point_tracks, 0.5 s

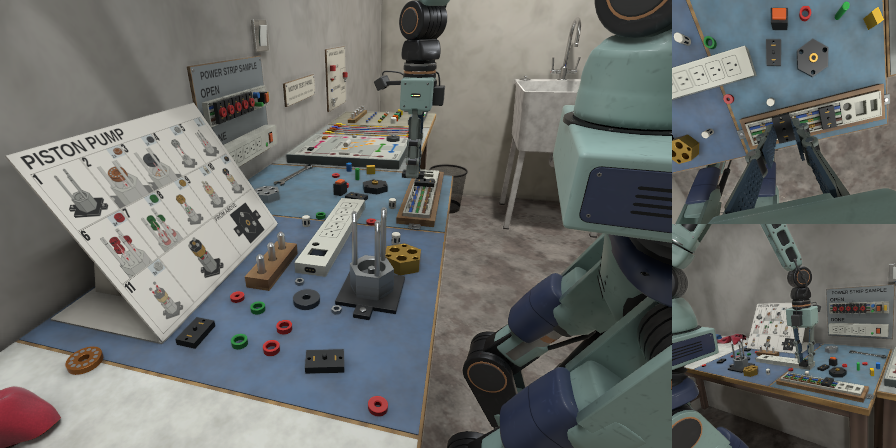R 169 -128 873, 2 90 43, 28 -42 86, 28. Base. Camera 368, -3 -90 -44
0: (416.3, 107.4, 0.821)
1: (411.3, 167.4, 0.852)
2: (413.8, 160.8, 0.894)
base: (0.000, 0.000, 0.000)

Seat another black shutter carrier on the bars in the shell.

0: (425.1, 124.4, 0.848)
1: (420.7, 181.3, 0.884)
2: (422.4, 175.5, 0.917)
